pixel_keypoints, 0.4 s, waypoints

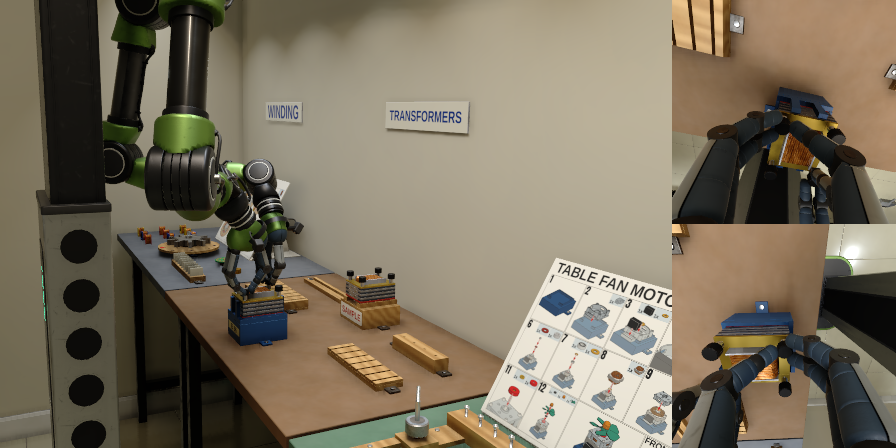R -200 140 1446, -6 98 21, -86 5 -51, 8, tips 0 -15 145, 12 10 146, -12 10 147. L -155 124 1537, -7 98 16, 55 17 -82, 9, tips 0 15 145, 12 -10 146, -12 -12 146. Base. Camera 1340, 2 -98 -17

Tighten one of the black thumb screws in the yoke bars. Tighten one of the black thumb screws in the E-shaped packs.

R408514498414594491405592507t500508497i500493497m500491496 L435502496431579501434575498t500492497i500504499m500507498 B500500500
